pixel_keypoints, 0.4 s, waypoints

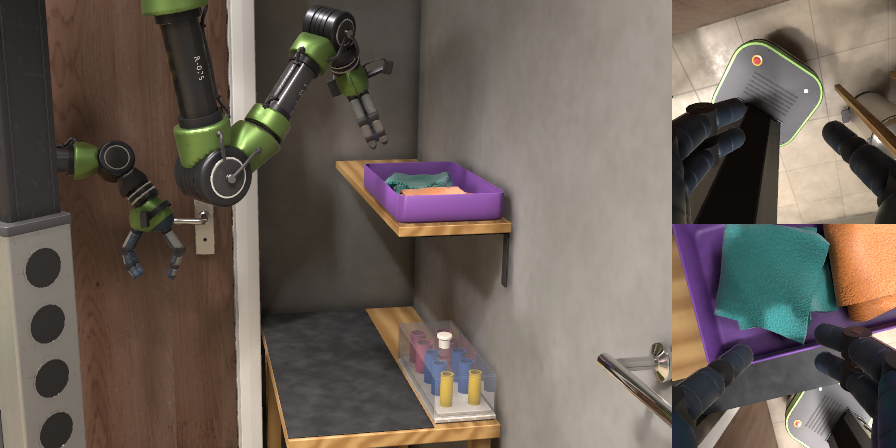R 77 -169 1676, 40 89 22, 0 24 -97, 44, tips 0 -31 145, 12 30 147, -12 30 146. L -372 96 1781, 0 97 24, 98 5 -18, 56, tips 0 37 145, 12 -36 147, -12 -36 146. Base. Camera 1480, 0 -97 -24

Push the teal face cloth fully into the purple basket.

R538285496562367498564375494t500500500i500500500m500500500 L316483500336570500301566500i500499500m500500500 B500500500
